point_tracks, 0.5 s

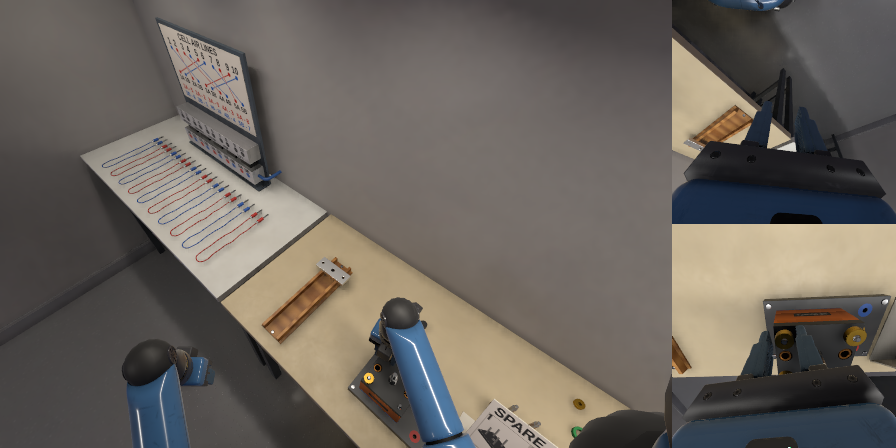R 132 339 816, 0 67 75, 83 41 -37, 34. L -308 349 714, 1 52 85, -100 0 1, 34. Base. Camera 1765, 0 -67 -74
0: (392.0, 334.8, 0.727)
1: (376.6, 347.5, 0.826)
2: (395.2, 359.2, 0.806)
10: (176.5, 369.5, 0.612)
11: (187.7, 376.2, 0.714)
12: (211.5, 376.2, 0.714)
base: (0.000, 0.000, 0.000)

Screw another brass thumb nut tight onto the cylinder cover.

0: (392.0, 334.8, 0.727)
1: (378.6, 352.8, 0.818)
2: (393.0, 353.7, 0.816)
10: (176.5, 369.4, 0.612)
11: (187.7, 376.1, 0.715)
12: (211.5, 376.1, 0.714)
